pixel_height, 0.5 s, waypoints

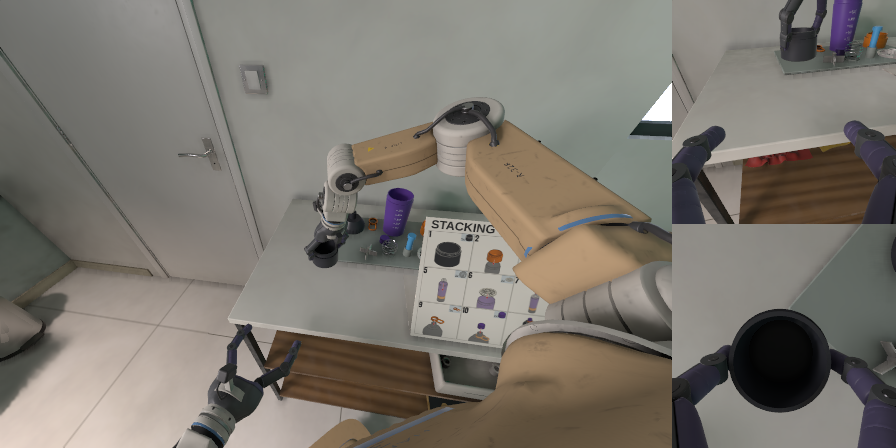R -29 478 465, -15 95 27, 86 -1 52, 73, tips 0 -48 146, 0 41 147. L -144 505 223, 29 24 93, 96 0 -29, 104, tips 0 61 146, 0 -60 147. Base. Head -33 39. Camera 576, 0 63 78, 100 0 0

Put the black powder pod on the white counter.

R305279068499506501485t500526497i500465491 L269337070500500500501t500500500i500500500
